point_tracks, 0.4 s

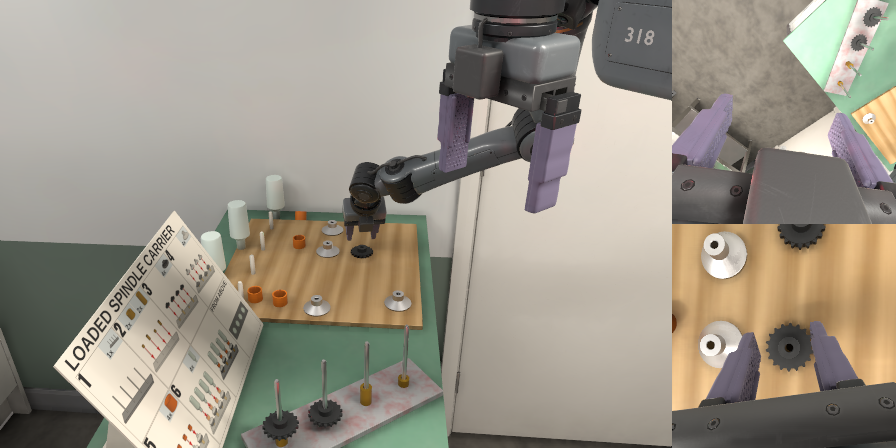R 62 21 1367, -3 53 85, 100 -6 8, 48. L 141 -44 499, 2 88 47, -54 -39 74, 94. Base. Camera 738, -1 -88 -47
0: (363.9, 204.6, 1.265)
1: (346.3, 232.7, 1.365)
2: (374.0, 230.9, 1.370)
10: (511.4, 33.8, 0.442)
11: (449.2, 154.4, 0.541)
12: (545.8, 196.4, 0.456)
base: (0.000, 0.000, 0.000)

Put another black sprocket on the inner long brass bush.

0: (364.4, 212.0, 1.274)
1: (346.8, 239.4, 1.373)
2: (374.4, 237.6, 1.378)
10: (511.5, 33.7, 0.442)
11: (449.2, 154.4, 0.541)
12: (545.8, 196.3, 0.456)
